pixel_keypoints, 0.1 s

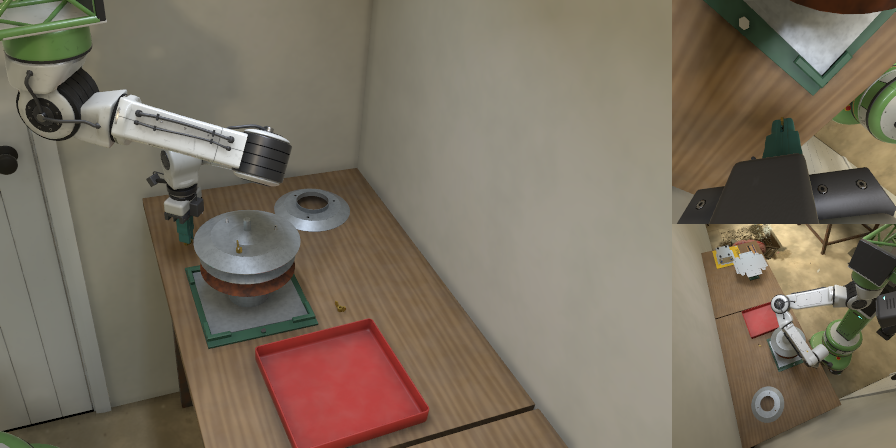R -365 30 1617, -6 81 58, -32 53 -79, 2. Base. Camera 1044, 6 -81 -58

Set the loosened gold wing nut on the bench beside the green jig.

R348470510353528508350533512 B500500500
